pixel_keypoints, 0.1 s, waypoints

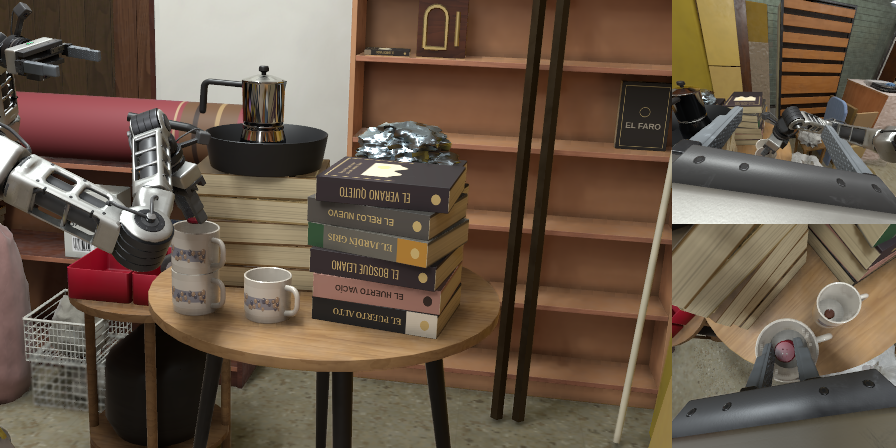R -277 -18 1739, 30 75 58, 74 20 -64, 27. L -502 -309 1698, 91 21 -37, -42 39 -82, 110. Camera 652, 3 -96 -27

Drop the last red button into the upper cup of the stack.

R333422502353490500365495503 L191247500
